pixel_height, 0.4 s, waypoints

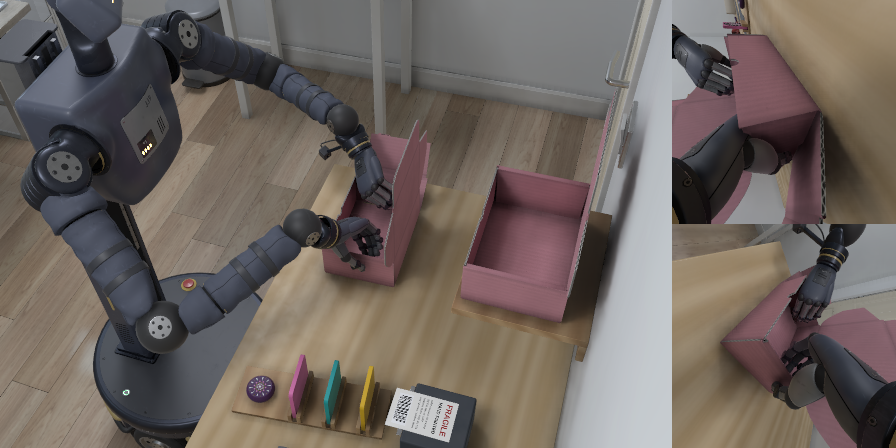R -23 1250 1020, 47 86 -19, 29 5 95, 24, tips 16 28 123, 21 70 125, 4 65 126, -13 61 122, -27 63 109. L 54 1288 1219, 75 65 -14, 22 -5 97, 0, tips 12 -41 124, 21 -54 125, 4 -54 125, -13 -54 121, -27 -53 109. Base. Camera 1313, -5 74 67, 100 6 0

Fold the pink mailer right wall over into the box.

R363260061517500496495t500500500i500495499m500496499r500500500l500500500 L396204009500500498500t504485494i500506498m500504498r500501499l500502500 B500500500
